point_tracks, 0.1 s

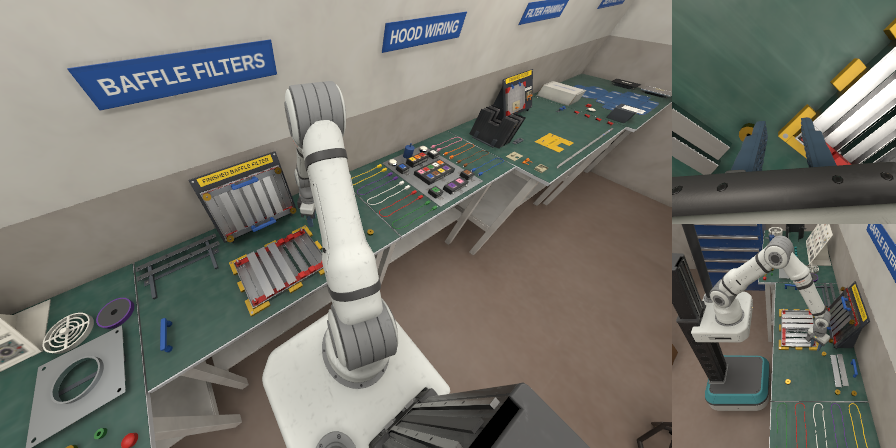R -100 -16 931, 0 65 76, -15 75 -64, 36. Base. Camera 769, 0 -64 -77
0: (308.3, 197.9, 0.840)
1: (312.3, 214.2, 0.949)
2: (309.4, 224.1, 0.914)
base: (0.000, 0.000, 0.000)

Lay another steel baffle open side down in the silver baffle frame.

0: (313.6, 190.8, 0.867)
1: (315.8, 207.2, 0.977)
2: (315.3, 216.8, 0.941)
